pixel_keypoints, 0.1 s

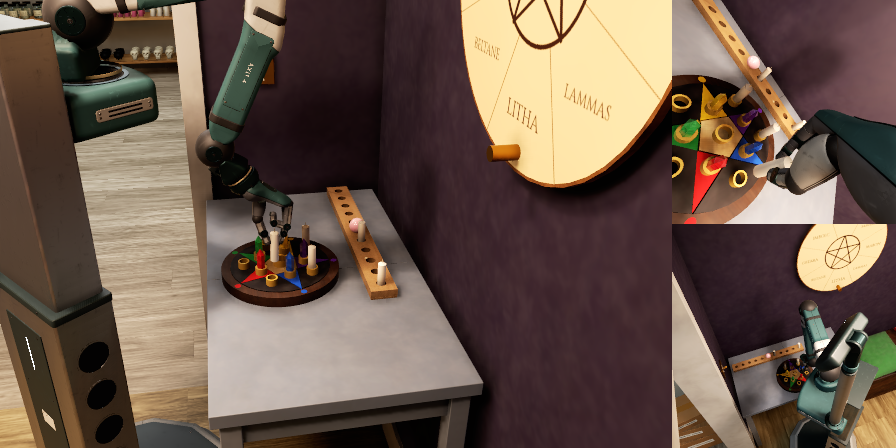R -131 31 1332, 1 95 32, 95 -11 30, 5, tips 15 32 124, 16 59 125, 7 45 63. Base. Camera 782, 1 -89 -46

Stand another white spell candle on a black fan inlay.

R432456506430536507438535505t501513496i502487495m500500499 B500500500
